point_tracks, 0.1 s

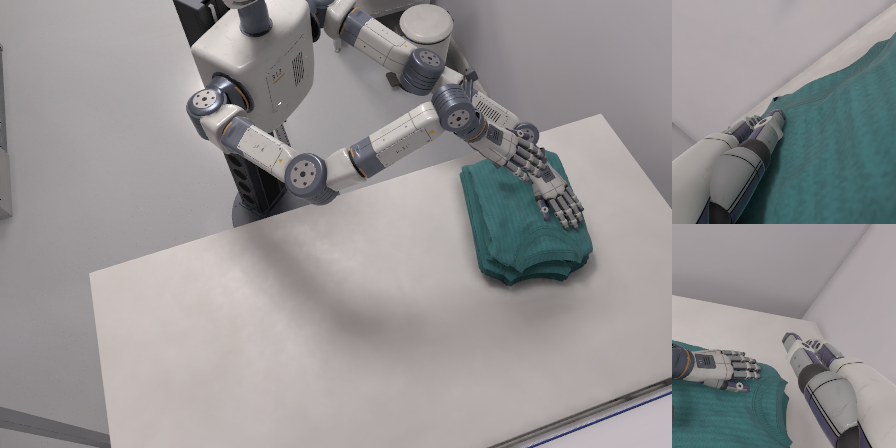R 352 -148 1184, 12 35 93, 96 21 -20, 29, tips 56 104 74, 27 143 96, 4 154 102, -18 145 97, -40 123 85. L 572 -33 1459, 20 70 68, -43 -56 70, 30, tips 55 -104 75, 27 -143 97, 4 -153 102, -18 -145 97, -40 -123 85. Base. Camera 1333, -4 -46 -89
0: (501.4, 129.6, 1.073)
1: (480.8, 155.1, 1.189)
2: (503.2, 159.2, 1.180)
3: (0.056, 0.104, 0.074)
4: (0.027, 0.143, 0.096)
5: (0.004, 0.154, 0.102)
6: (-0.018, 0.145, 0.097)
7: (-0.040, 0.123, 0.085)
10: (545.3, 177.9, 1.377)
11: (535.8, 206.0, 1.477)
12: (548.6, 215.9, 1.442)
13: (0.055, -0.104, 0.075)
14: (0.027, -0.143, 0.097)
15: (0.004, -0.153, 0.102)
16: (-0.018, -0.145, 0.097)
17: (-0.040, -0.123, 0.085)
base: (0.000, 0.000, 0.000)

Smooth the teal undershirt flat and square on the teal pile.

0: (501.5, 129.5, 1.073)
1: (480.8, 155.1, 1.190)
2: (503.3, 159.2, 1.180)
5: (0.004, 0.153, 0.103)
6: (-0.018, 0.144, 0.098)
10: (544.5, 178.4, 1.381)
11: (535.2, 206.5, 1.481)
12: (548.0, 216.2, 1.446)
15: (0.004, -0.153, 0.103)
